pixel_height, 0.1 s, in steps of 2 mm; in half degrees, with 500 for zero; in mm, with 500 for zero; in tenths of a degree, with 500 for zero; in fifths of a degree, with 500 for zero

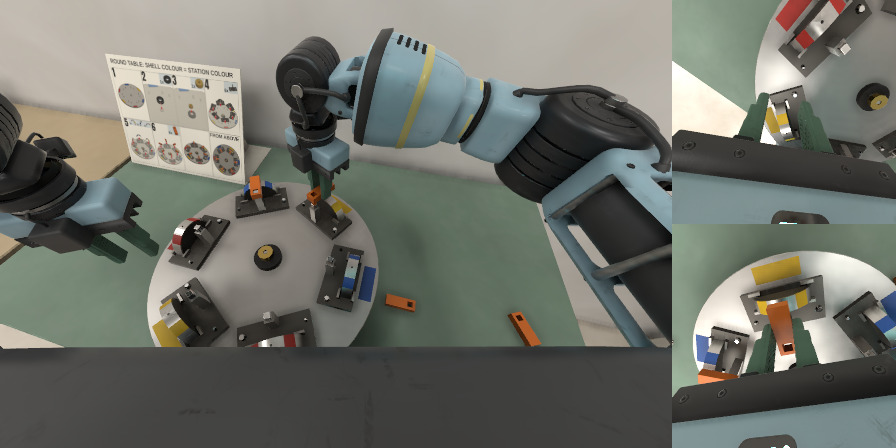R -32 332 330, 1 100 0, 71 -1 -70, 21. L -313 306 170, 0 100 1, 97 0 26, 36. Base. Head 0 54. Camera 1314, 0 81 59, 100 0 0

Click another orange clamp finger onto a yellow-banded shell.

R320190489500500501479 B500500500
